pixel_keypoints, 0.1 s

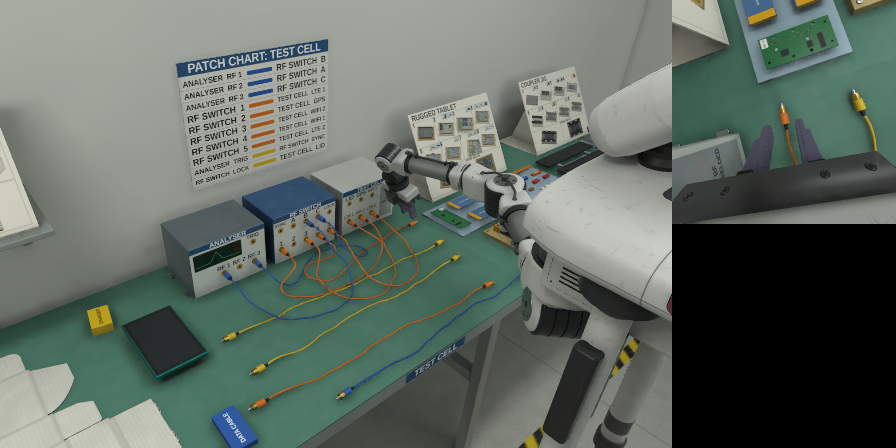R 223 -37 1610, 33 65 68, 56 44 -70, 31. Base. Camera 1666, 2 -85 -52

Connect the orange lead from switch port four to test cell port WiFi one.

R562444506567479505578490506 B500500500
